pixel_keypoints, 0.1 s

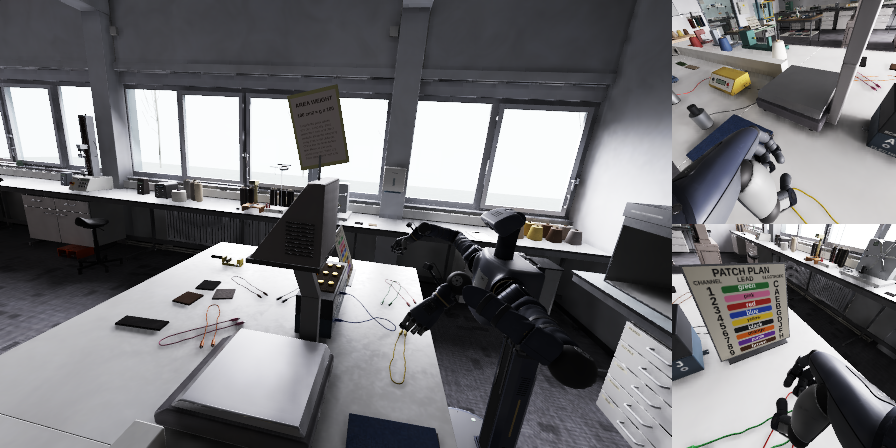R 348 178 1626, -42 90 -9, -51 -15 84, 7, tips 18 31 107, 18 63 108, 6 43 74, -10 40 66, -22 39 60. L 234 337 929, -30 73 62, 76 -20 62, 6, tips 17 -32 106, 18 -63 108, 7 -44 74, -10 -40 66, -21 -39 59. Base. Camera 761, 7 -97 -25

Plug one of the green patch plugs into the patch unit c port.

R567516500559544504558544495t500500500i500500500m499500500r500500499l500500500 L587620500572646503566653496t499500500i500500500m500500500r500500500l501500500 B500500512
